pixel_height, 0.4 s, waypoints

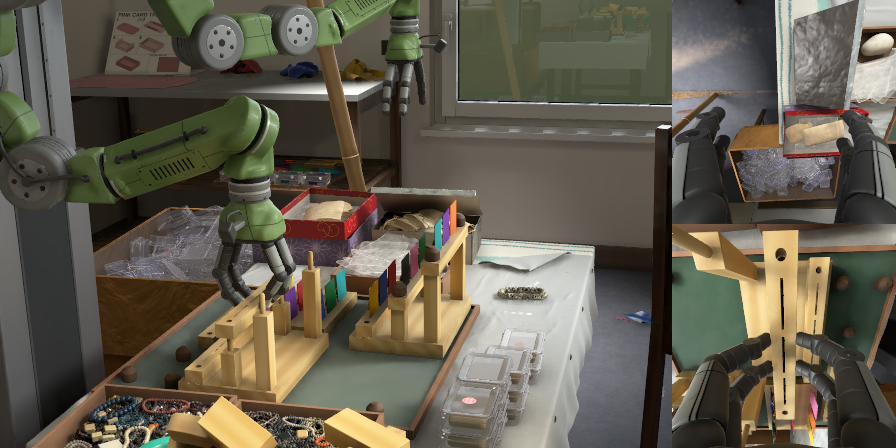R -133 493 1368, 0 100 0, -95 0 31, 22, tips 18 -19 146, 18 19 146, -18 19 146, -18 -19 146. L 137 327 2090, 0 100 0, -35 0 -94, 126, tips 18 74 147, 18 -74 147, -18 -74 147, -18 74 147. Base. Camera 621, -1 27 96, 100 3 0

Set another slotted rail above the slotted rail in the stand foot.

R255299123500500500485t500515495i500479492m500479492r500519493 L404103293500500500500 B500500500
